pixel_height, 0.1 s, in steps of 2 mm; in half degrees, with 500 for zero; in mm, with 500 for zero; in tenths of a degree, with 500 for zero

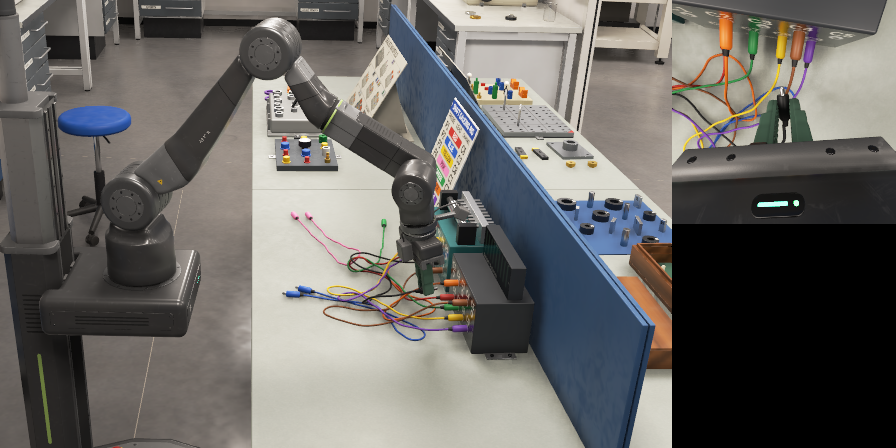R 206 812 1505, 18 98 7, 31 1 -95, 12. Base. Camera 1786, 1 41 91, 100 -3 0

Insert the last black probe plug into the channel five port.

R445298484500523499488 B500500500
